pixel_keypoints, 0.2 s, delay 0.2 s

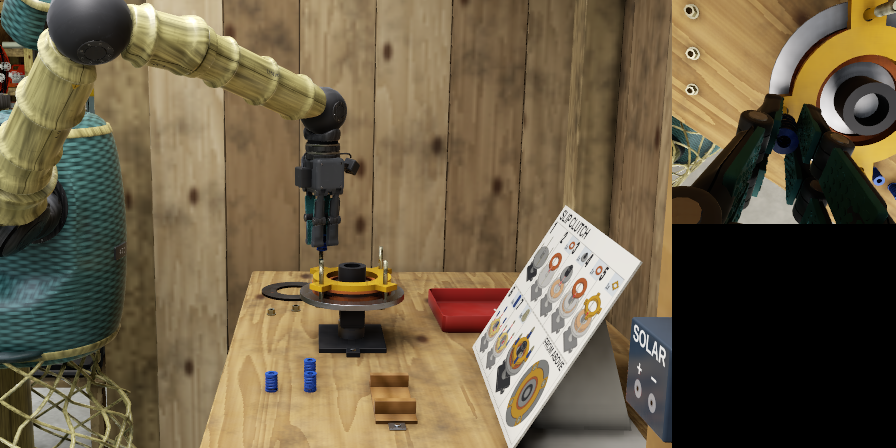R -26 21 1612, -1 98 19, 41 17 -89, 14. Base. Camera 512, 1 -98 -19

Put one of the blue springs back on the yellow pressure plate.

R486437502483531498487534506 B500500500
